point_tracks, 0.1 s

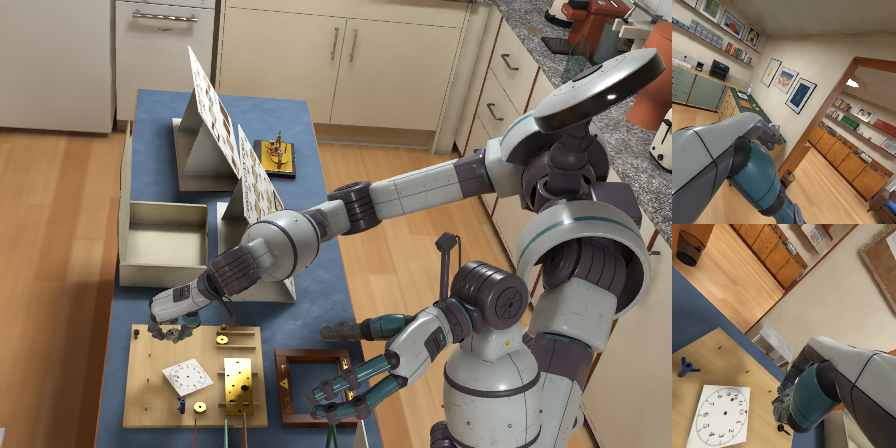R -359 239 1806, -21 61 76, -97 -6 -22, 9, tips 22 38 152, 23 79 155, 9 55 81. L -12 186 1095, -95 22 20, 7 -48 87, 119, tips 21 14 152, 30 -130 154, 6 -130 154. Base. Camera 1396, 15 -80 -58
0: (173.4, 303.1, 1.714)
1: (176.8, 333.0, 1.809)
2: (163.4, 332.5, 1.803)
3: (0.022, 0.038, 0.152)
4: (0.023, 0.079, 0.155)
5: (0.009, 0.055, 0.081)
10: (414.5, 346.2, 1.070)
11: (330.2, 332.3, 1.156)
12: (321.4, 398.8, 1.034)
13: (0.021, 0.014, 0.152)
14: (0.030, -0.130, 0.154)
15: (0.006, -0.130, 0.154)
base: (0.000, 0.000, 0.000)

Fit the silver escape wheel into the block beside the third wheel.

0: (173.3, 303.1, 1.714)
1: (174.8, 332.9, 1.808)
2: (165.5, 332.6, 1.804)
3: (0.022, 0.042, 0.152)
4: (0.024, 0.074, 0.154)
5: (0.009, 0.056, 0.081)
10: (414.7, 346.0, 1.070)
11: (330.4, 332.2, 1.156)
12: (321.6, 398.6, 1.034)
